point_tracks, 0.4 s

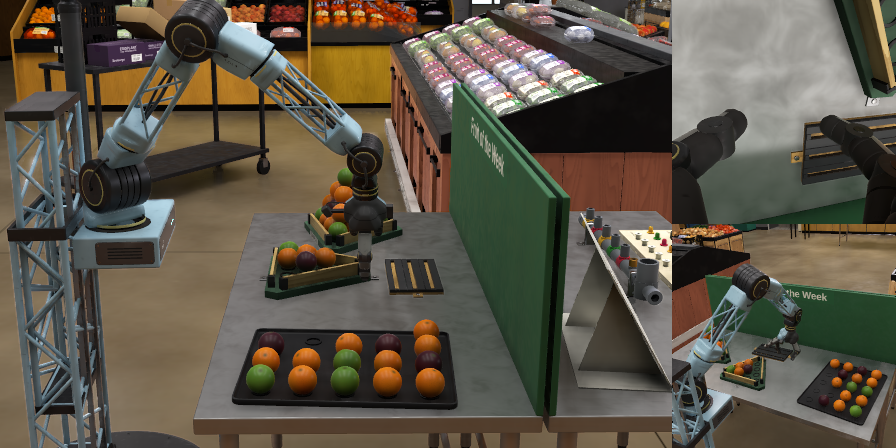R 70 89 2297, 1 88 48, 5 -48 88, 67, tips 0 -46 176, 30 125 157, 0 44 178, -30 125 157. Base. Camera 845, -1 -96 -28
0: (364.3, 215.7, 2.240)
1: (363.9, 269.2, 2.259)
2: (364.6, 250.8, 2.336)
3: (0.000, -0.046, 0.176)
4: (0.030, 0.125, 0.157)
5: (0.000, 0.044, 0.178)
6: (-0.030, 0.125, 0.157)
base: (0.000, 0.000, 0.000)

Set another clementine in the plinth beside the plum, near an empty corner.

0: (384.4, 226.2, 2.163)
1: (380.6, 282.3, 2.170)
2: (389.7, 266.1, 2.248)
3: (0.000, -0.047, 0.176)
6: (-0.030, 0.124, 0.157)
